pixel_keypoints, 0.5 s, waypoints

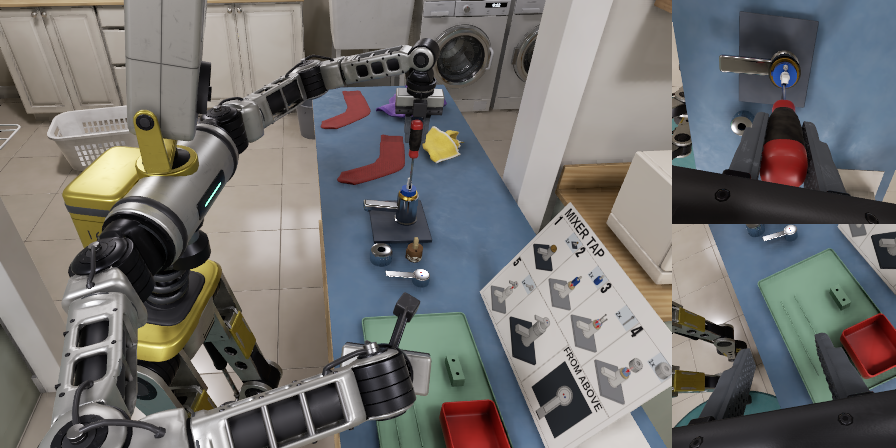R 76 197 732, 13 13 98, 98 10 -15, 55. L 199 -218 1250, 0 78 63, 100 5 -7, 29. Base. Camera 882, 0 -79 -62

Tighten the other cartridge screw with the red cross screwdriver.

R547717500525692500575703500 L583304502581377491575366511
